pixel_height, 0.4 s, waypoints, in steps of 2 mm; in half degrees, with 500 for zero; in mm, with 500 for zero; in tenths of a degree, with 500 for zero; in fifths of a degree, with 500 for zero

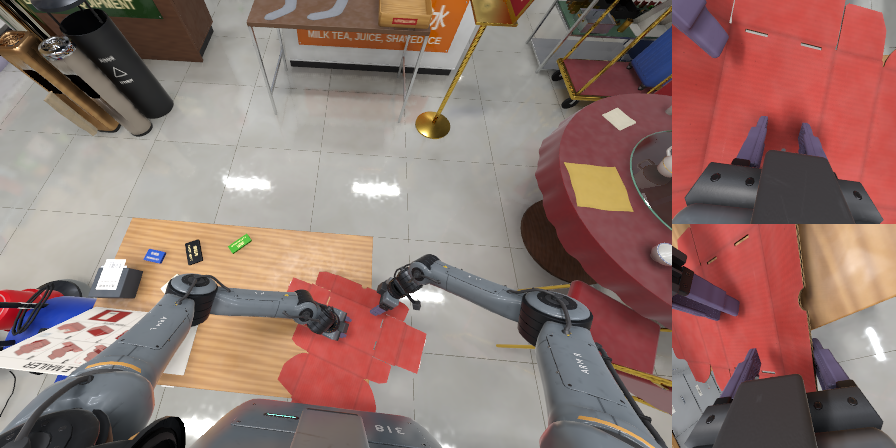R 156 932 39, -39 87 -30, 32 43 84, 72. L 33 949 -47, 40 91 -15, -35 0 -94, 46. Base. Head 6 69. Camera 1769, 0 93 36, 100 0 0

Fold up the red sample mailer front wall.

R375303418499499500431 L344325408500500500501 B500500500
